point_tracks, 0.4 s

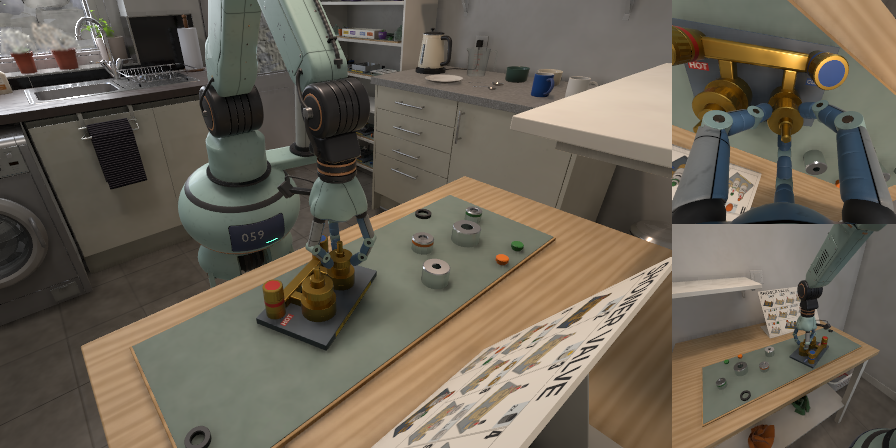R 6 54 663, 3 86 52, 75 -36 55, 35, tips 0 -24 146, 23 14 146, -23 14 146. Base. Camera 469, -2 -86 -51
0: (336.5, 191.8, 0.601)
1: (326.1, 260.8, 0.647)
2: (350.0, 247.9, 0.678)
3: (0.000, -0.024, 0.146)
4: (0.023, 0.014, 0.146)
5: (-0.023, 0.014, 0.146)
base: (0.000, 0.000, 0.000)

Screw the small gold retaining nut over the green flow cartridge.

0: (335.9, 191.9, 0.603)
1: (326.1, 252.9, 0.669)
2: (349.0, 255.7, 0.660)
3: (0.000, -0.009, 0.139)
4: (0.000, 0.004, 0.135)
5: (0.001, 0.002, 0.135)
